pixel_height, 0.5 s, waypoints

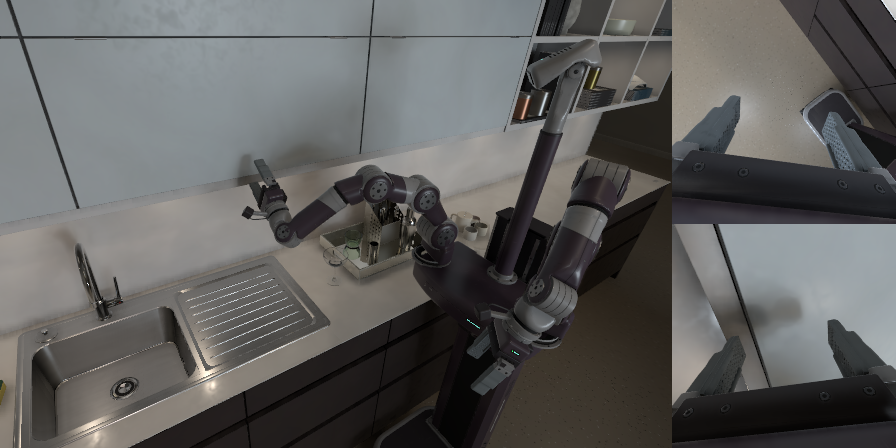R -213 471 1058, -49 -46 73, 26 -89 -38, 94. L 336 662 538, -41 91 -1, 24 11 97, 94. Camera 1042, 3 51 86, 100 -5 0

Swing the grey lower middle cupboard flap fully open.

R253165594500500500500 L477368380500500500500
